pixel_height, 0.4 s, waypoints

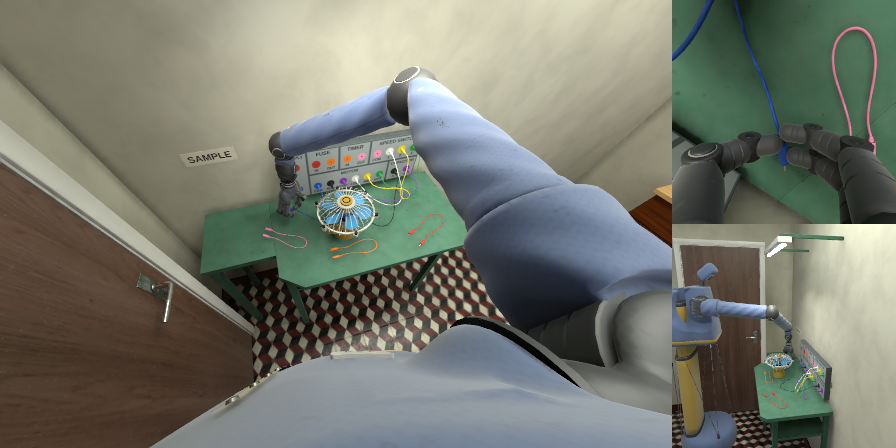R -200 798 679, -6 100 4, -59 0 -81, 0, tips 0 -14 158, 15 4 160, -15 14 161. Base. Head -12 53. Camera 854, 0 80 60, 100 0 0

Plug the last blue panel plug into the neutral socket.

R298200072503567503500t500513492i500490494m500487493 B500500500
